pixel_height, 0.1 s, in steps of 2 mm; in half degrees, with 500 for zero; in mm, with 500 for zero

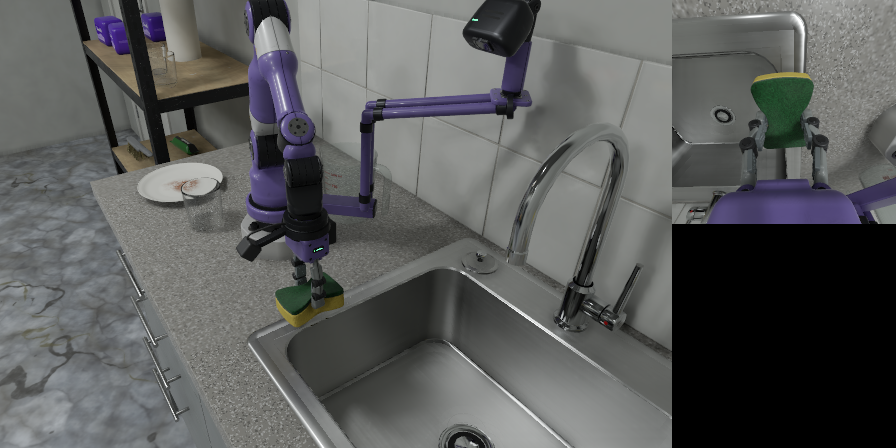R -47 512 606, 0 100 0, -55 0 83, 39. Camera 1491, -1 54 84, 100 1 0

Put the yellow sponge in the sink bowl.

R338298490500500500498
